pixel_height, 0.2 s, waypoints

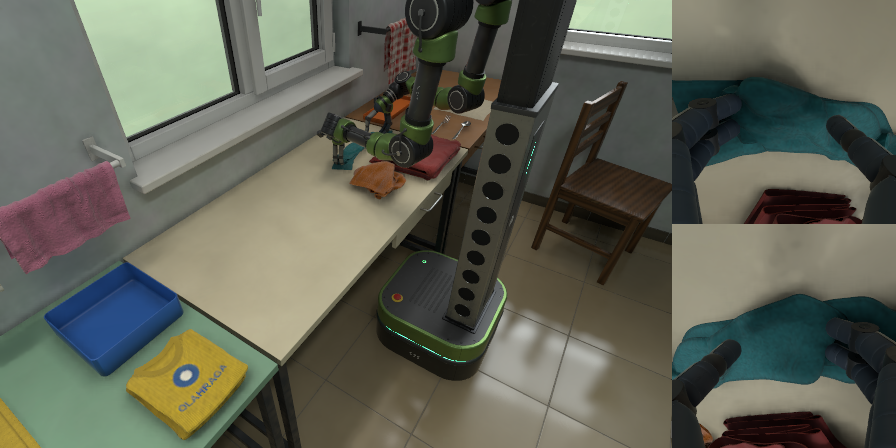R 155 799 1679, -31 94 -15, 84 34 43, 69, tips 0 -44 145, 12 41 147, -12 42 147. L -1 799 1472, 6 94 33, 16 -34 93, 70, tips 0 44 146, 12 -42 147, -12 -44 147. Base. Camera 979, -2 62 78, 100 3 0

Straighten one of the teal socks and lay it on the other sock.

R376129179500500500506t500500500i500506500m500506500 L340154179500500500504t500500500i500495500m500496500 B500500500
